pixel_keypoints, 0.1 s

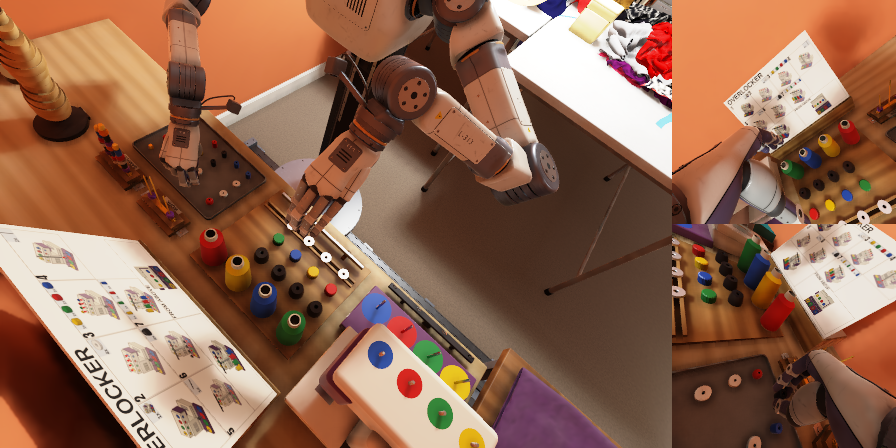R -348 -114 836, -22 48 85, -4 86 -50, 5, tips 15 36 125, 24 57 126, 6 56 125, -10 40 59, -21 40 53. L -31 -39 578, -22 48 85, 65 -57 50, 96, tips 15 12 123, 21 -106 124, 4 -106 125, -13 -107 122, -28 -104 102. Base. Camera 1550, 22 -48 -85

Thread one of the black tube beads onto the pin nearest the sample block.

R335352426347404433344413437t501508498i499496498m500497499r500501499l500501500 L495394500 B500500500
